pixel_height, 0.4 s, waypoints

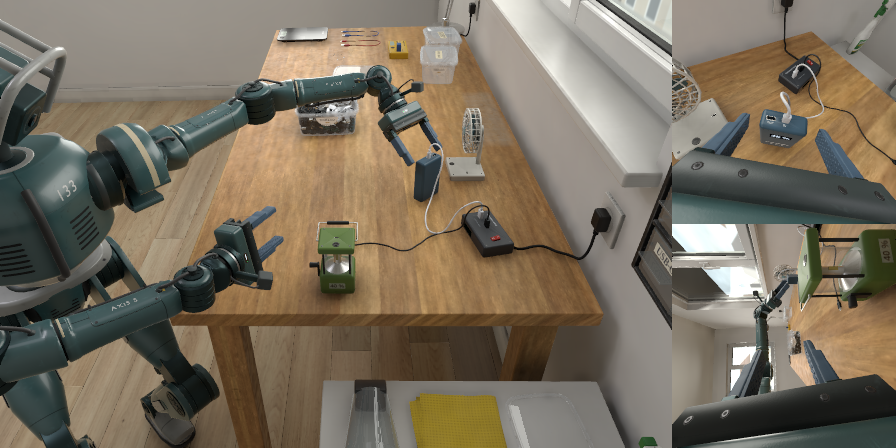R -141 607 806, 51 6 86, 14 98 -15, 54. L 190 644 1135, 50 66 -56, -75 0 -67, 92. Camera 761, -2 60 80, 100 3 0

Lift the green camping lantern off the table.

R271225154 L403139146495507498506
